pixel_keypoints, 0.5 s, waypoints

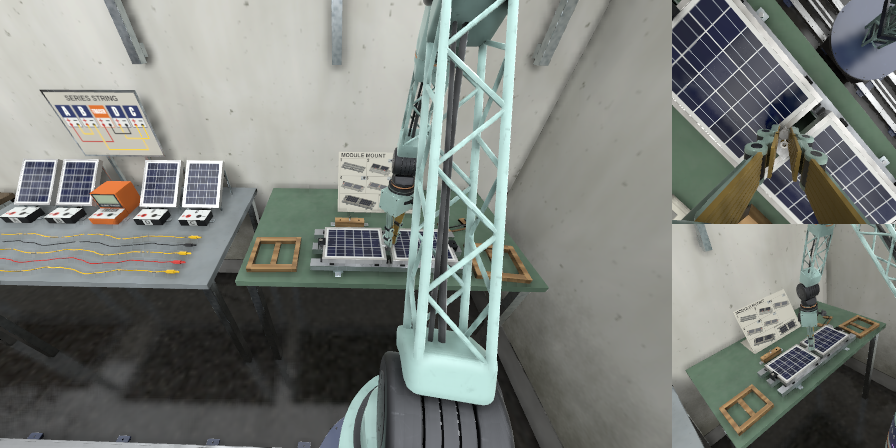R 222 62 998, -1 77 64, -78 40 -49, 16. Base. Camera 1605, 0 -76 -64

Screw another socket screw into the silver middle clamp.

R551483514549516510545519516 B500500500
